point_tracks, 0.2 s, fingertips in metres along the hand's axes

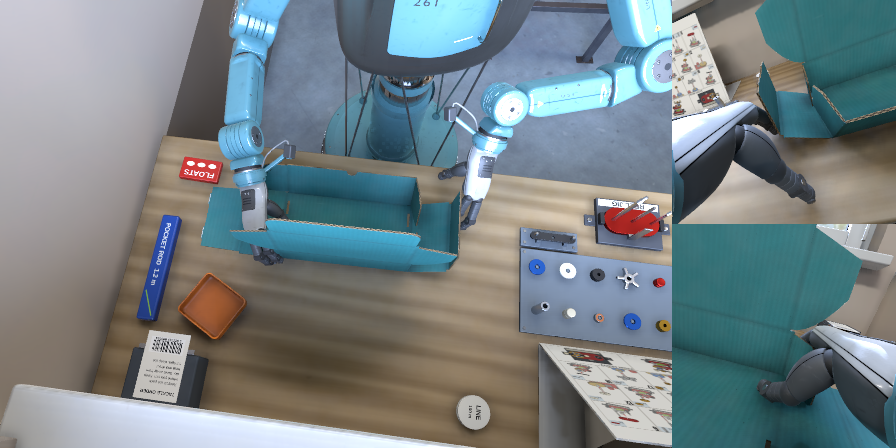R -109 43 994, 45 66 60, -27 74 -61, 44, tips 29 21 123, 20 80 125, 4 79 125. L 233 -51 1022, -37 37 85, -11 -93 35, 96, tips 15 9 124, 20 -104 125, 4 -104 125. Base. Camera 969, 0 -33 -94
0: (247.8, 203.7, 0.922)
1: (286.2, 232.3, 1.014)
2: (275.6, 256.7, 0.975)
3 thumb: (0.029, 0.021, 0.123)
4 index: (0.020, 0.080, 0.125)
5 middle: (0.004, 0.079, 0.125)
10: (483.5, 172.0, 0.920)
11: (442.0, 173.7, 1.043)
12: (452.9, 224.6, 1.002)
13 thumb: (0.015, 0.009, 0.124)
14 index: (0.020, -0.104, 0.125)
15 middle: (0.004, -0.104, 0.125)
base: (0.000, 0.000, 0.000)

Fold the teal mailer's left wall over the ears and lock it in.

0: (251.1, 206.4, 0.934)
1: (288.2, 233.4, 1.029)
2: (276.9, 260.2, 0.985)
3 thumb: (0.016, 0.013, 0.124)
4 index: (0.020, 0.078, 0.125)
10: (479.0, 164.8, 0.916)
11: (434.6, 171.3, 1.036)
12: (448.2, 220.9, 0.989)
14 index: (0.021, -0.103, 0.125)
15 middle: (0.004, -0.104, 0.126)
